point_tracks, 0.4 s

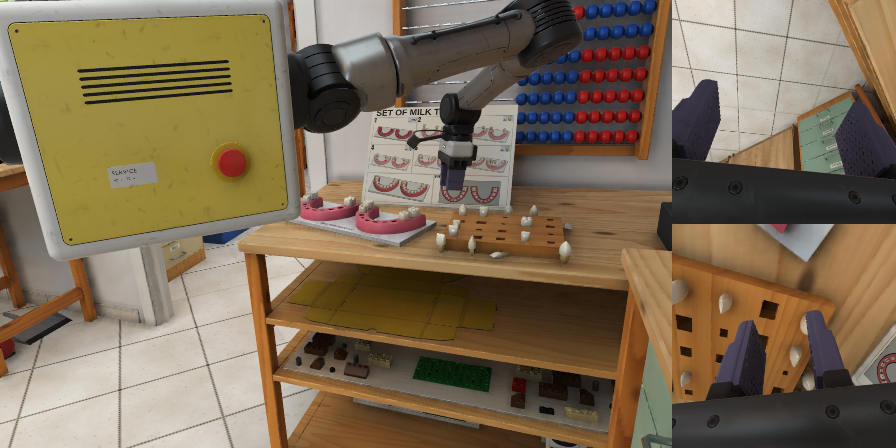R 276 -98 1155, -4 95 31, -8 -32 95, 36. L -399 -261 1016, 7 94 32, 93 -17 32, 94. Base. Camera 1196, -6 -94 -32
0: (456.4, 131.5, 1.118)
1: (453.9, 184.7, 1.129)
2: (446.8, 179.3, 1.182)
10: (134.5, 38.4, 0.977)
11: (173.9, 96.7, 1.035)
12: (116.8, 101.7, 0.998)
base: (0.000, 0.000, 0.000)

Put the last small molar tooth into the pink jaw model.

0: (508.2, 146.5, 1.072)
1: (504.5, 201.8, 1.086)
2: (503.1, 195.0, 1.137)
10: (134.5, 38.3, 0.977)
11: (173.9, 96.6, 1.035)
12: (116.8, 101.6, 0.998)
